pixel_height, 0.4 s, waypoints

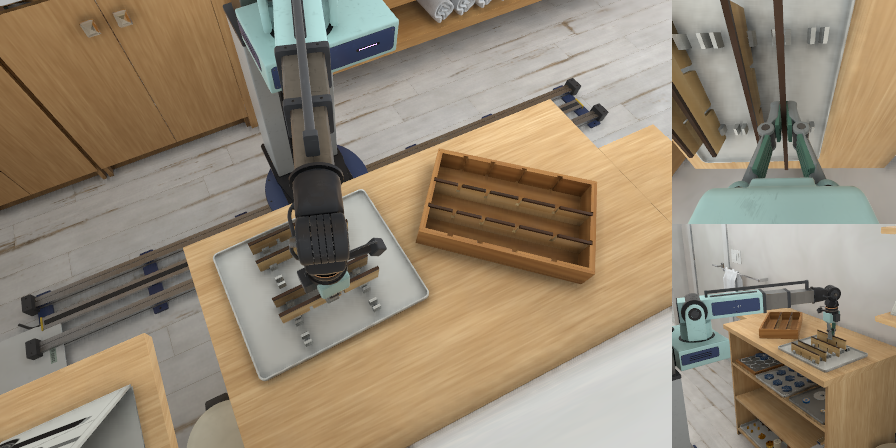R -41 758 260, 0 100 0, 45 0 -89, 5. Base. Camera 831, -3 88 47, 100 4 0

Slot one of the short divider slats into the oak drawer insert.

R357263131500488501495 B500500500
